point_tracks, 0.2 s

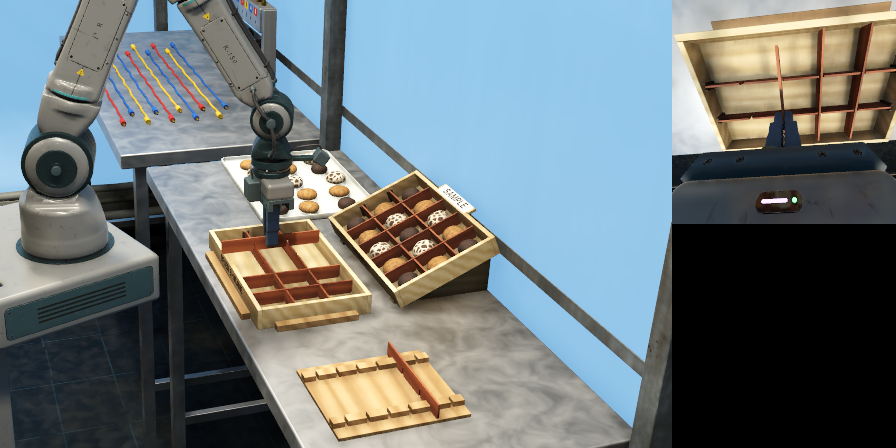R -114 23 1834, -4 91 41, 35 40 -85, 2. Base. Camera 1706, 4 -91 -41
0: (270.6, 172.4, 1.784)
1: (268.1, 233.7, 1.843)
2: (271.8, 238.8, 1.824)
base: (0.000, 0.000, 0.000)

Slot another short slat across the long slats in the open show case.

0: (275.0, 173.1, 1.788)
1: (272.4, 234.6, 1.845)
2: (275.8, 239.2, 1.828)
